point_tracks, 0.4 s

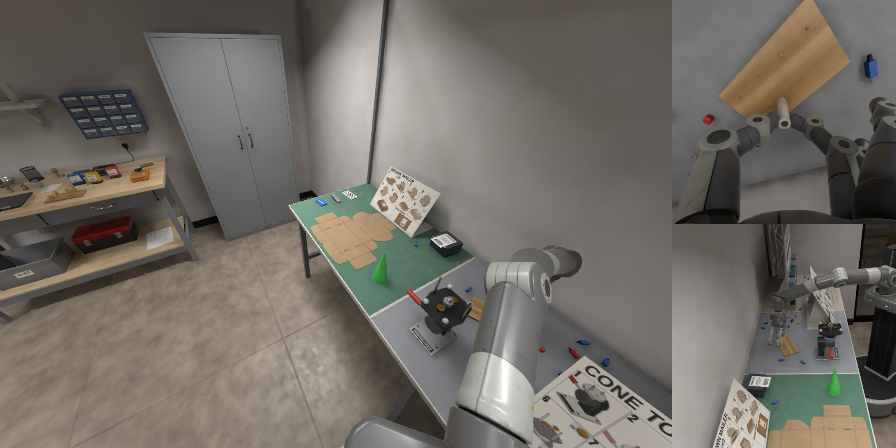R 712 328 900, -1 76 65, -16 -64 75, 9, tips 0 -17 175, 30 109 169, 0 15 177, -30 109 169. Base. Camera 904, 0 -79 -62
0: (529.6, 287.8, 0.821)
1: (515.3, 308.2, 0.889)
2: (509.8, 301.5, 0.911)
3: (0.000, -0.017, 0.175)
4: (0.030, 0.109, 0.169)
5: (0.000, 0.015, 0.177)
6: (-0.030, 0.109, 0.169)
base: (0.000, 0.000, 0.000)

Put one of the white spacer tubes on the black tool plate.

0: (531.2, 285.9, 0.815)
1: (515.7, 305.6, 0.886)
2: (511.9, 301.0, 0.901)
3: (0.000, 0.001, 0.167)
4: (0.030, 0.097, 0.175)
5: (0.000, -0.012, 0.164)
6: (-0.030, 0.099, 0.175)
